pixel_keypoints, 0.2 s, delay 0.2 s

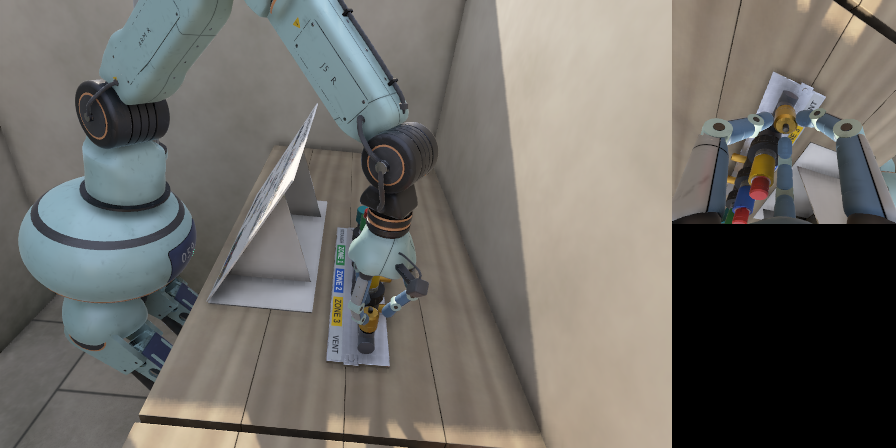R 57 130 612, -8 84 53, -99 -14 7, 31, tips 0 -23 145, 21 12 146, -19 13 146. Base. Camera 521, 8 -84 -53

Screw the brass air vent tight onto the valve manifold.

R547526498547610526522632468t500498501i501501500m498500500
